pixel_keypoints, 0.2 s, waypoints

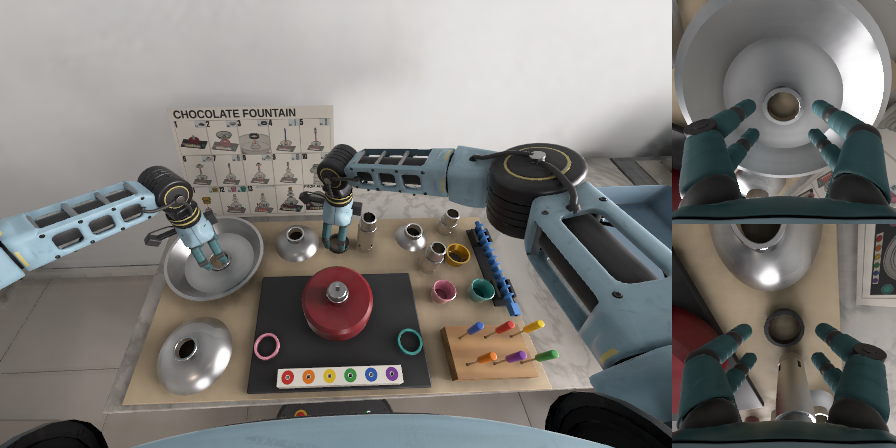R 6 21 696, 0 59 81, 22 -79 57, 66, tips 19 -41 131, 19 41 131, -19 40 131, -19 -41 131. L -308 66 666, 0 59 81, -52 -69 50, 58, tips 19 37 131, 19 -37 131, -19 -37 131, -19 37 131. Base. Head -3 54. Camera 645, 0 -59 -81

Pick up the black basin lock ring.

R502465500496533497506490503t500500500i500500500m500500501r500500500 L356498509372522510382560505t500500500i500500500m500500500r500500500 B500500500 E499500
